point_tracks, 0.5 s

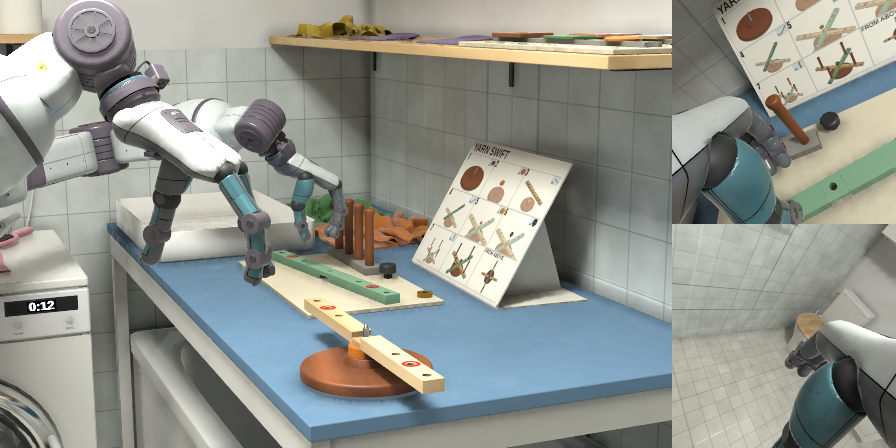R -140 35 1193, 1 98 19, 87 8 -49, 119, tips 21 -14 152, 30 130 154, 6 130 155. L -35 13 2297, 2 98 19, -86 12 -50, 43, tips 22 -26 153, 30 -89 155, 6 -89 154. Camera 547, -1 -98 -19
0: (199.0, 143.4, 1.170)
1: (151.9, 249.3, 1.227)
2: (257.6, 262.0, 1.159)
3: (0.021, -0.014, 0.152)
4: (0.030, 0.130, 0.154)
5: (0.006, 0.130, 0.155)
10: (316.6, 171.4, 2.275)
11: (304.8, 231.2, 2.282)
12: (331.3, 227.5, 2.313)
13: (0.022, -0.026, 0.153)
14: (0.030, -0.089, 0.155)
15: (0.006, -0.089, 0.154)

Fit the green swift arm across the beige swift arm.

0: (199.3, 143.5, 1.170)
1: (152.3, 249.4, 1.227)
2: (257.9, 262.1, 1.159)
10: (317.2, 195.7, 2.283)
11: (305.3, 255.1, 2.291)
12: (331.5, 251.2, 2.322)
